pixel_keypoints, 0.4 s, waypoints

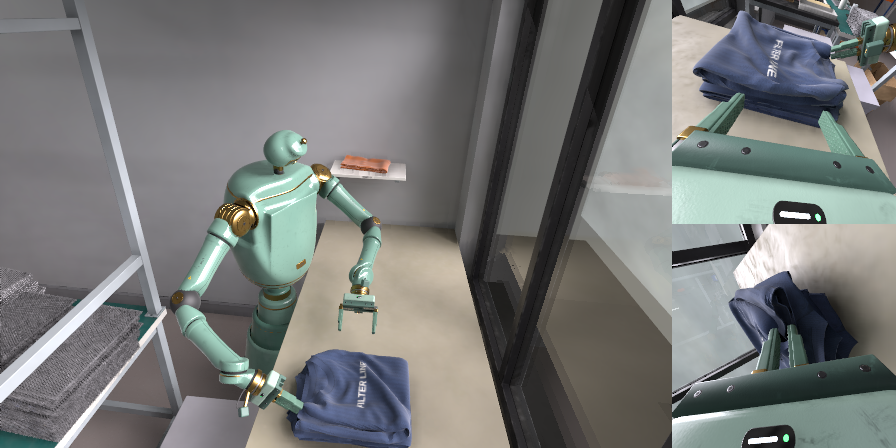R -111 521 1136, 83 54 11, -52 70 49, 13. L 71 358 1369, -11 78 -61, -99 -6 10, 105. Base. Camera 1877, 1 -88 -47

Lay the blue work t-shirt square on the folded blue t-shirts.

R416734495454760496449769496 L522607500 B500500500
